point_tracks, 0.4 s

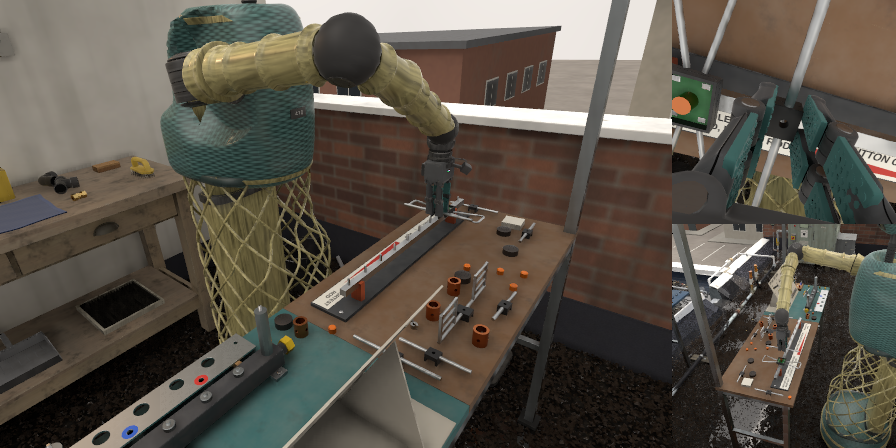R 296 -48 1197, 6 90 44, -64 37 -68, 23. Base. Camera 616, -5 -90 -44
0: (438.6, 167.0, 1.145)
1: (439.8, 203.9, 1.212)
2: (432.9, 209.0, 1.183)
base: (0.000, 0.000, 0.000)

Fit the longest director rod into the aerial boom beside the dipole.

0: (432.7, 170.3, 1.155)
1: (433.3, 207.1, 1.219)
2: (427.8, 211.1, 1.197)
